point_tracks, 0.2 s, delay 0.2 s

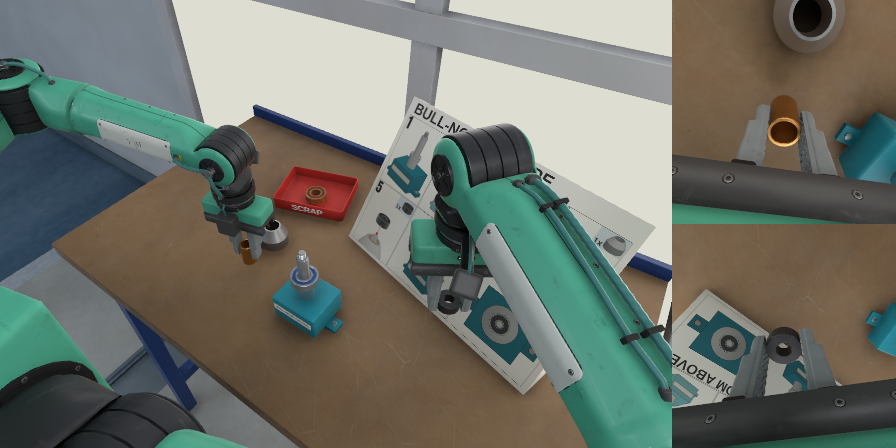R 142 95 562, 3 71 70, -100 -2 7, 29. L -162 45 817, 2 71 70, 93 24 -28, 26. Base. Camera 1480, -2 -71 -70
0: (464.1, 231.8, 0.479)
1: (467.7, 299.1, 0.561)
2: (428.4, 298.0, 0.564)
10: (235.1, 198.4, 0.733)
11: (257.5, 251.0, 0.811)
12: (235.8, 244.5, 0.823)
base: (0.000, 0.000, 0.000)

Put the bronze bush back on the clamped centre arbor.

0: (463.7, 232.3, 0.479)
1: (463.3, 299.4, 0.561)
2: (432.0, 298.5, 0.564)
10: (232.8, 158.2, 0.661)
11: (251.0, 218.3, 0.742)
12: (240.6, 215.4, 0.748)
